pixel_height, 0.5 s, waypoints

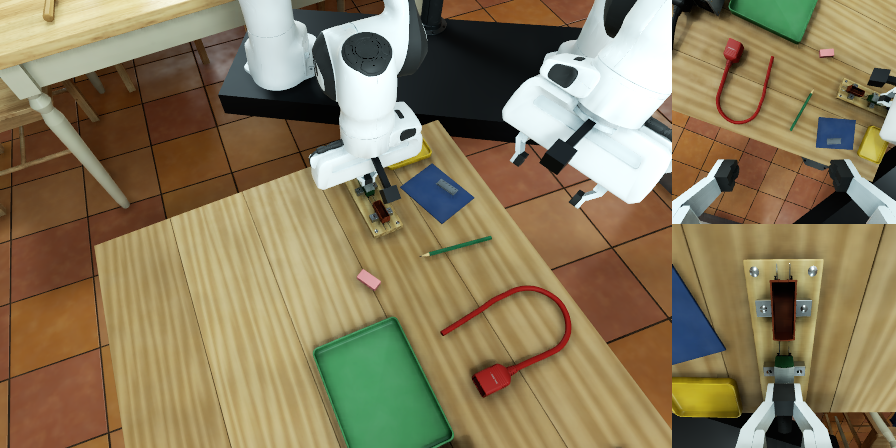R 19 682 510, 0 100 0, -92 0 -38, 0. L 261 506 370, -35 91 -24, -70 -8 71, 80. Camera 737, -5 86 52, 100 6 0

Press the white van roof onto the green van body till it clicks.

R366178051500500500501 L549175231
